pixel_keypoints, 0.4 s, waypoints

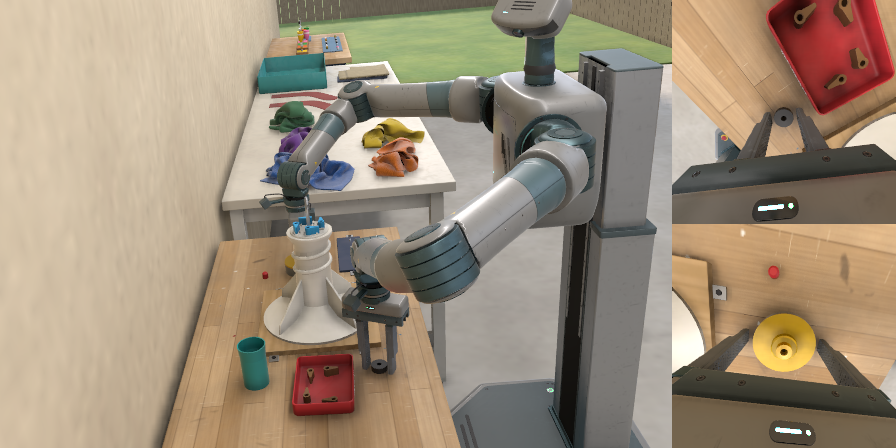R -89 110 1870, 8 91 40, -5 -40 92, 128. L 91 295 1422, 8 91 40, -91 -10 41, 46. Base. Camera 869, -8 -91 -41

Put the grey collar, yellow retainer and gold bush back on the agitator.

R463499500467572509467544492 L538635500526703501557712499 B500500500
